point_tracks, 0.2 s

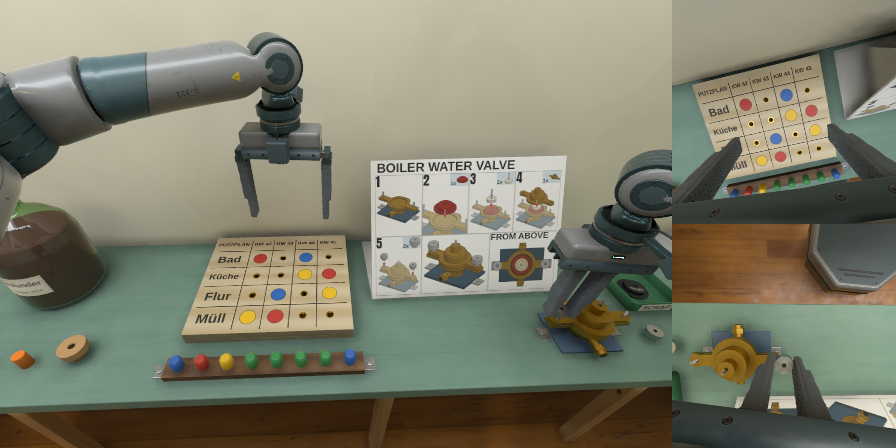R 403 151 553, -1 78 62, -100 -7 7, 25. L -89 -27 603, 0 78 62, 100 3 -3, 128. Base. Camera 563, 0 -78 -62
0: (596.1, 259.8, 0.479)
1: (573.8, 308.5, 0.552)
2: (547.1, 306.3, 0.555)
10: (282.7, 152.0, 0.528)
11: (327.1, 210.0, 0.600)
12: (251.5, 208.1, 0.605)
base: (0.000, 0.000, 0.000)

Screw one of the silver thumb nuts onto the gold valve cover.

0: (602.0, 254.4, 0.490)
1: (574.4, 299.4, 0.568)
2: (559.4, 304.5, 0.560)
10: (282.7, 152.0, 0.528)
11: (327.2, 210.0, 0.600)
12: (251.6, 208.1, 0.605)
